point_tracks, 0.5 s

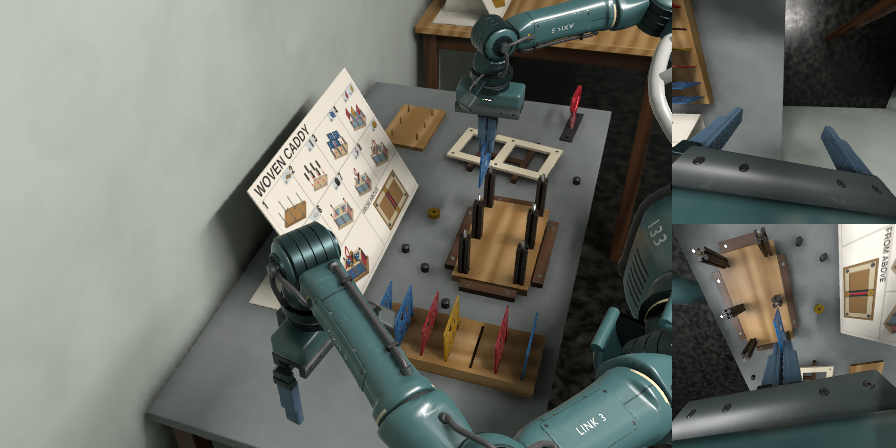R 273 -144 1341, 7 76 64, -93 -18 32, 2. L -17 195 930, 8 77 63, -55 56 -62, 110. Base. Camera 954, -8 -77 -63
0: (489.7, 84.7, 1.264)
1: (491.6, 144.2, 1.338)
2: (479.7, 142.4, 1.345)
10: (312.2, 311.7, 0.854)
11: (291.1, 415.3, 0.890)
12: (349.0, 343.4, 0.970)
base: (0.000, 0.000, 0.000)

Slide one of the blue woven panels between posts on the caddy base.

0: (489.5, 92.6, 1.272)
1: (491.3, 151.0, 1.346)
2: (480.4, 149.4, 1.352)
10: (312.3, 311.7, 0.854)
11: (291.2, 415.3, 0.890)
12: (349.1, 343.4, 0.971)
